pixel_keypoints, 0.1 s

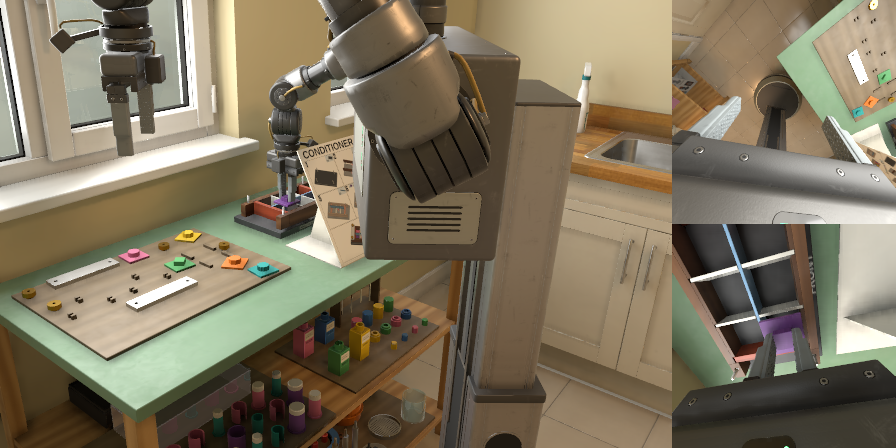R -134 -78 1756, -2 92 38, 78 26 -57, 23. L -286 -127 917, -2 92 38, -2 -38 92, 110. Base. Camera 693, 2 -92 -38

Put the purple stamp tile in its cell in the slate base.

R450397501448458497453460505 L293239500 B500500500
